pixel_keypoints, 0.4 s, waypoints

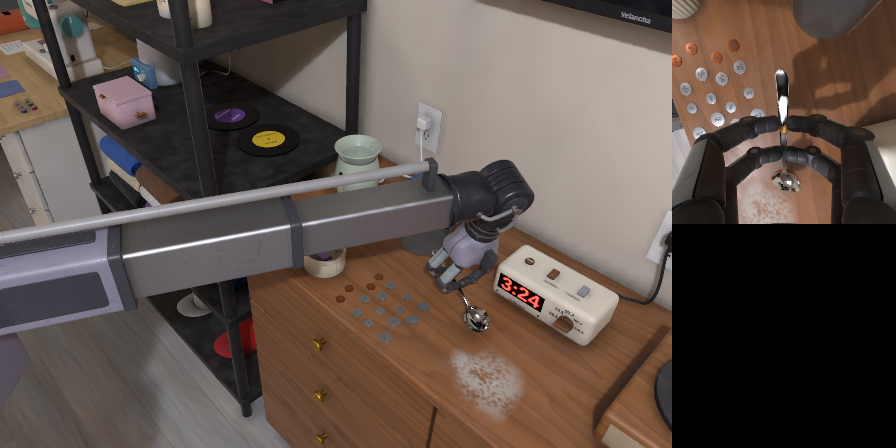R 216 105 1029, -17 64 75, 88 -24 40, 4, tips 18 -10 131, 18 9 130, -18 8 130, -18 -9 131. Camera 782, 0 -78 -62

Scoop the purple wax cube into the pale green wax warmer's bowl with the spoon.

R599502501576529527585529520t500503498i500495498m500496498r500505497
